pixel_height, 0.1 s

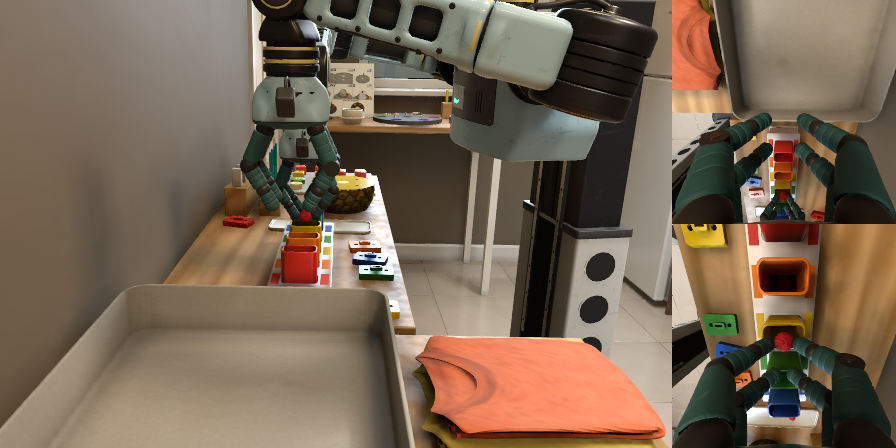R -45 257 923, 0 100 0, -100 0 1, 18, tips 19 -17 131, 19 17 131, -19 11 129, -19 -11 129. L -47 167 652, 0 100 0, -100 0 1, 25, tips 19 21 131, 19 -21 131, -19 -20 131, -19 21 131. Base. Camera 367, 0 29 96, 100 -1 0

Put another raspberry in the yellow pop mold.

R305193127500500500510t500494500i500506500m500508501r500492501 L291195200500500500501t500499500i500500500m500500500r500499499
